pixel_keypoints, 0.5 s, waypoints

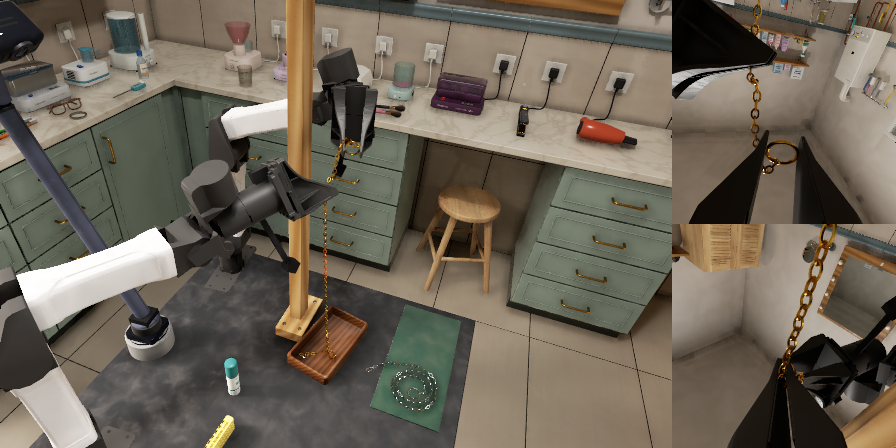R -9 -52 774, 84 -47 28, -40 -17 90, 4. L 28 -124 777, -2 51 -86, 100 6 2, 27. Camera 868, 5 -80 -60

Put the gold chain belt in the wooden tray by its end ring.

R433515510500474507484464536 L512353500524392503501390503
